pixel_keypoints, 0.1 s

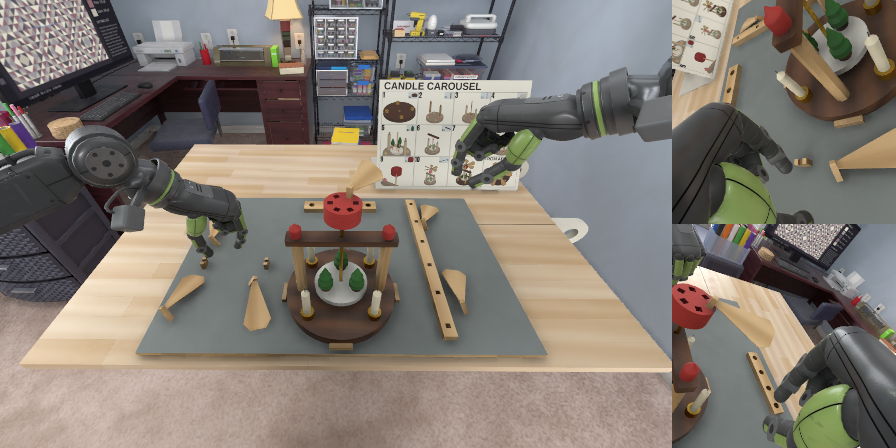R 190 -72 415, -28 60 75, -72 -64 25, 4, tips 15 34 124, 15 61 126, 6 44 74, -10 40 66, -21 39 59. L -196 39 515, -5 72 69, -90 27 -35, 24, tips 15 -16 125, 15 -66 126, 6 -44 74, -10 -40 67, -21 -39 60. Base. Head 0 42. Camera 502, 0 -74 -67

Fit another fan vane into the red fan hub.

R729325564662443527646424530t500500500i500500500m500500500r500500500l500500500 L398476528392548531411543525t500489499i500502499m500500500r500500500l500500500 B500500500
